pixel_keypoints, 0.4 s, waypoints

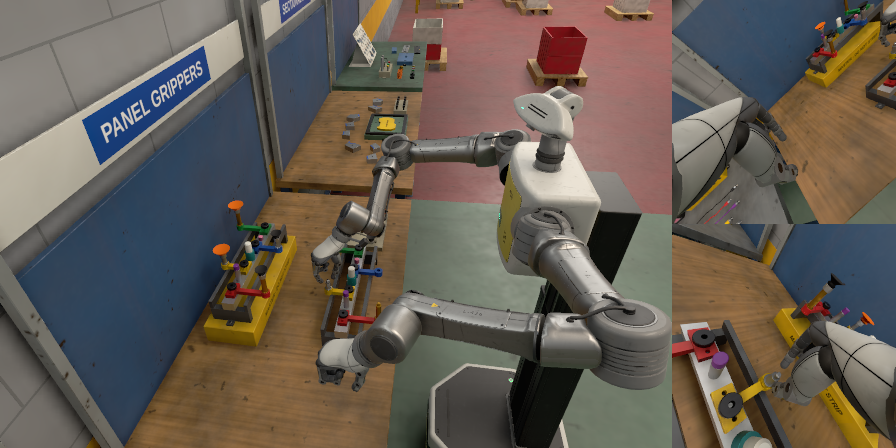R -28 176 1451, 5 80 59, -93 26 -27, 13, tips 15 30 134, 16 73 135, 7 47 79, -11 44 71. L 13 325 919, 5 81 58, 92 18 -34, 26, tips 14 -21 134, 16 -80 136, 7 -47 80, -11 -44 71. Base. Camera 1134, -5 -81 -58

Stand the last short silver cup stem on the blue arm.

R486506507495547508483553506t500498500i500500501m499500501 L503675500517737499494725501t500500500i499500500m500500500r500500500
